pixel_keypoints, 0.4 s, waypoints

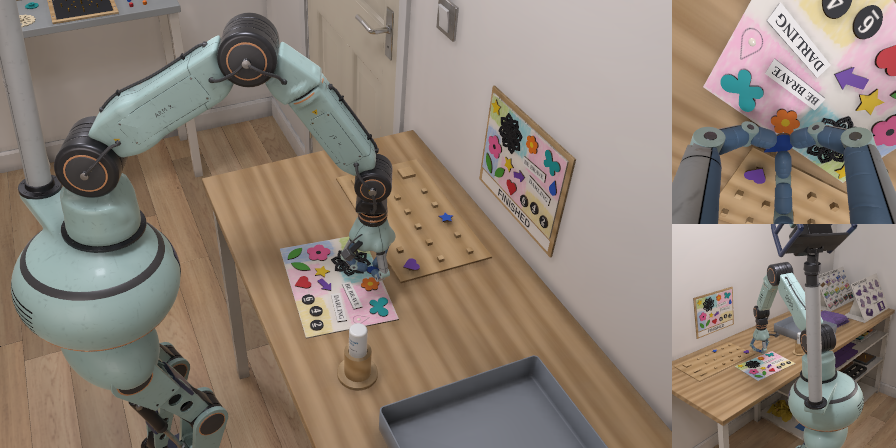R 77 101 1606, 1 76 65, -41 -59 69, 18, tips 0 -17 132, 14 8 132, -15 8 132. Base. Camera 1968, -1 -76 -65

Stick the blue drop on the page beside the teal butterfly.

R527541472530607477522599469t500502499i498499498m503498498 B500500500
